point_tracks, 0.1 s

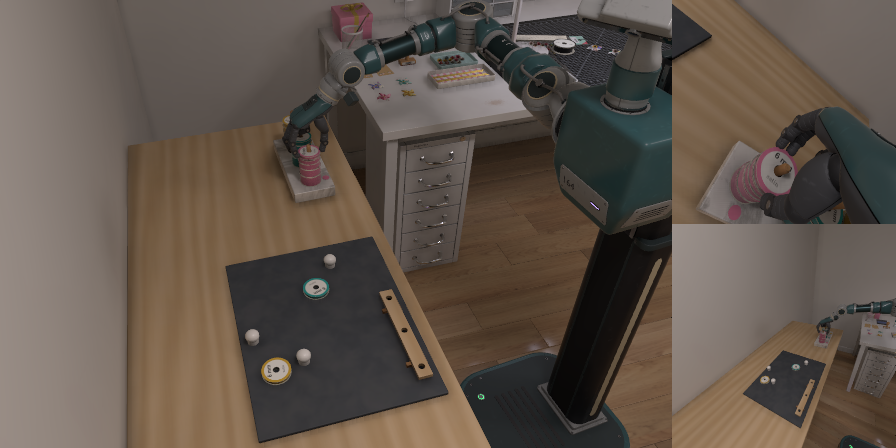R -69 -186 1496, 1 77 63, -96 18 -20, 50, tips 15 12 125, 24 77 125, 7 77 125, -10 41 58, -22 41 52. Base. Camera 948, -3 -76 -64
0: (305.0, 105.3, 1.420)
1: (320.8, 146.2, 1.503)
2: (293.4, 150.7, 1.489)
3: (0.015, 0.012, 0.125)
4: (0.024, 0.077, 0.125)
5: (0.007, 0.077, 0.125)
6: (-0.010, 0.041, 0.058)
7: (-0.022, 0.041, 0.052)
base: (0.000, 0.000, 0.000)

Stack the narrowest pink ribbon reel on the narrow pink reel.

0: (304.8, 105.9, 1.421)
1: (317.8, 147.3, 1.503)
2: (296.1, 150.8, 1.491)
3: (0.015, 0.020, 0.123)
4: (0.023, 0.073, 0.125)
5: (0.007, 0.074, 0.125)
6: (-0.010, 0.042, 0.058)
7: (-0.021, 0.041, 0.052)
